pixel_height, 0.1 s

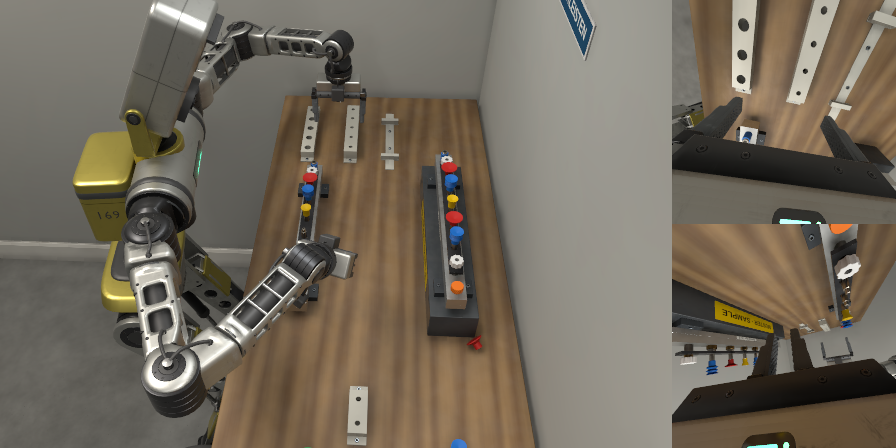R -6 953 858, 30 65 70, -92 1 39, 19. L -7 981 1376, 0 100 0, 100 0 -6, 110. Base. Camera 1113, -1 71 70, 100 2 0

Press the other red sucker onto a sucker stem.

R354270153501510499500 L338116132 B500500500
